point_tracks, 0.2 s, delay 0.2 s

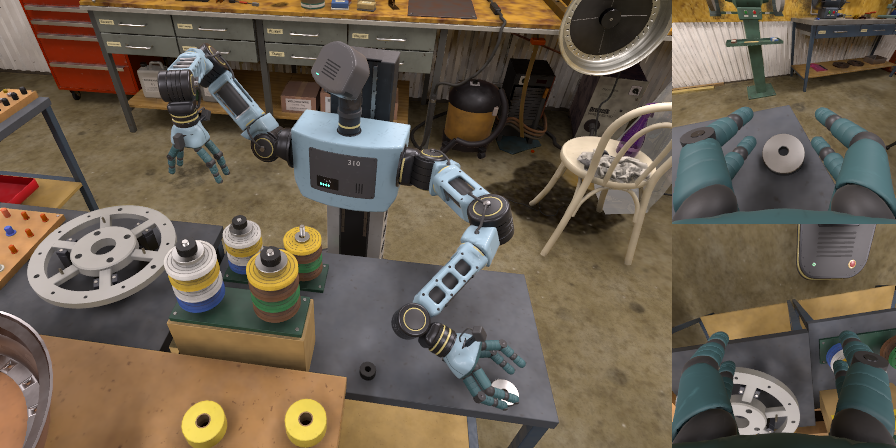R -345 -136 1084, 0 74 67, 96 20 -21, 112, tips 19 -66 131, 19 66 131, -19 66 131, -19 -66 131. L 336 307 835, 85 51 -11, -44 60 -67, 64, tips 19 40 131, 19 -40 131, -19 -40 131, -19 40 131. Base. Camera 1610, 1 -74 -67
0: (186.9, 126.2, 1.004)
1: (174.7, 164.4, 1.098)
2: (221.3, 173.4, 1.070)
3: (0.019, -0.066, 0.131)
4: (0.019, 0.066, 0.131)
5: (-0.019, 0.066, 0.131)
6: (-0.019, -0.066, 0.131)
10: (454.0, 347.9, 0.848)
11: (504.9, 400.4, 0.807)
12: (512.4, 363.9, 0.863)
13: (0.019, 0.040, 0.131)
14: (0.019, -0.040, 0.131)
15: (-0.019, -0.040, 0.131)
16: (-0.019, 0.040, 0.131)
base: (0.000, 0.000, 0.000)

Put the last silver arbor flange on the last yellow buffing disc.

10: (452.2, 353.4, 0.862)
11: (502.7, 402.3, 0.825)
12: (509.1, 371.6, 0.872)
13: (0.019, 0.031, 0.130)
14: (0.019, -0.026, 0.129)
15: (-0.019, -0.026, 0.129)
16: (-0.019, 0.026, 0.129)
